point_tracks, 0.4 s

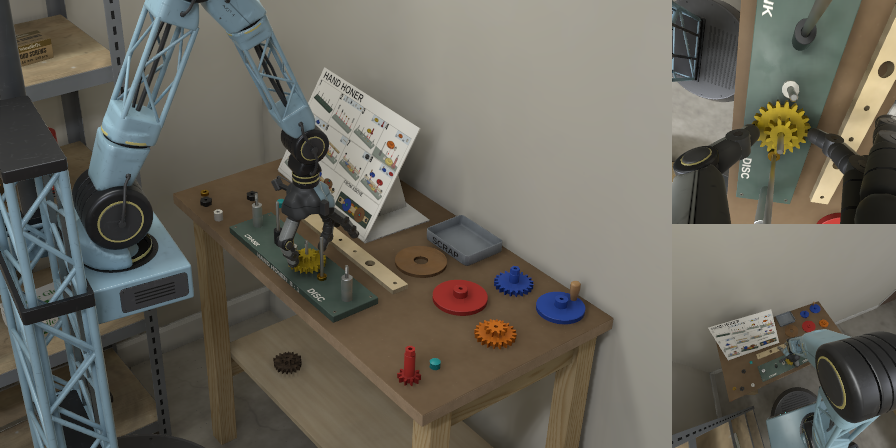R -62 58 2291, 1 85 53, 72 -38 59, 64, tips 0 -45 175, 30 119 162, 0 43 178, -30 116 164. Base. Camera 1321, 0 -85 -53
0: (305.8, 203.3, 2.227)
1: (293.4, 256.5, 2.267)
2: (320.9, 241.6, 2.316)
3: (0.000, -0.045, 0.175)
4: (0.030, 0.119, 0.162)
5: (0.000, 0.043, 0.178)
6: (-0.030, 0.116, 0.164)
base: (0.000, 0.000, 0.000)

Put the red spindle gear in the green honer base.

0: (305.7, 198.1, 2.220)
1: (292.6, 251.8, 2.259)
2: (321.3, 236.4, 2.310)
3: (0.000, -0.047, 0.175)
4: (0.030, 0.126, 0.156)
5: (0.000, 0.045, 0.178)
6: (-0.030, 0.124, 0.157)
